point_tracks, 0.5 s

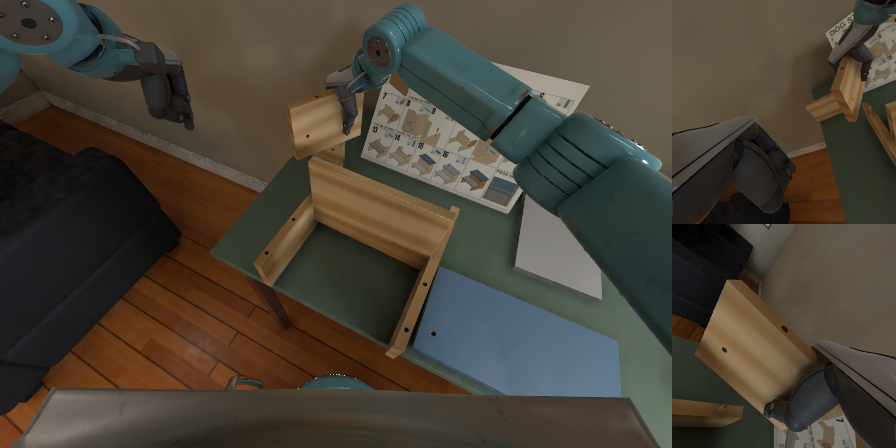R 10 -219 586, -1 54 84, -54 -71 45, 11, tips 17 23 124, 21 49 125, 5 50 124. L -233 -157 422, 0 56 83, -1 83 -56, 0, tips 21 -44 80, 18 -48 125, 6 -43 74. Base. Camera 1366, 0 -56 -83
0: (341.6, 64.0, 0.485)
1: (343.8, 125.5, 0.579)
2: (335.9, 117.6, 0.593)
3: (0.017, 0.023, 0.124)
4: (0.021, 0.049, 0.125)
5: (0.005, 0.050, 0.124)
10: (138.5, 34.3, 0.322)
11: (183.0, 126.0, 0.416)
12: (187.1, 117.9, 0.427)
13: (0.021, -0.044, 0.080)
14: (0.018, -0.048, 0.125)
15: (0.006, -0.043, 0.074)
base: (0.000, 0.000, 0.000)

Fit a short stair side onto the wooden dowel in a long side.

0: (321.4, 63.8, 0.468)
1: (326.2, 125.2, 0.565)
2: (318.9, 121.2, 0.572)
3: (0.021, 0.067, 0.103)
4: (0.017, 0.017, 0.105)
5: (0.005, 0.035, 0.115)
10: (138.5, 34.3, 0.322)
11: (182.9, 126.0, 0.416)
12: (187.1, 117.9, 0.427)
13: (0.022, -0.045, 0.080)
15: (0.007, -0.043, 0.074)
